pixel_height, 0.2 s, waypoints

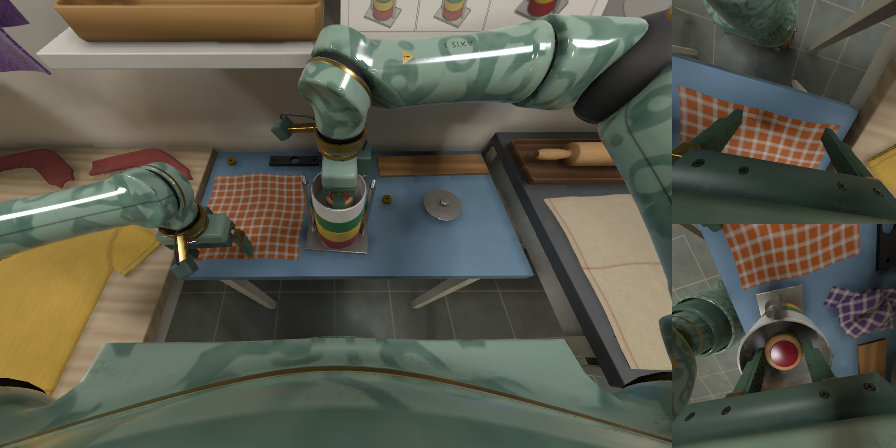R 6 345 251, 0 100 0, 3 0 100, 48. L -251 459 183, 0 100 -1, -100 0 -6, 110. Base. Camera 505, 0 88 48, 100 0 0

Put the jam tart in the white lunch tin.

R338195160500500500499 L221251046 B500500500
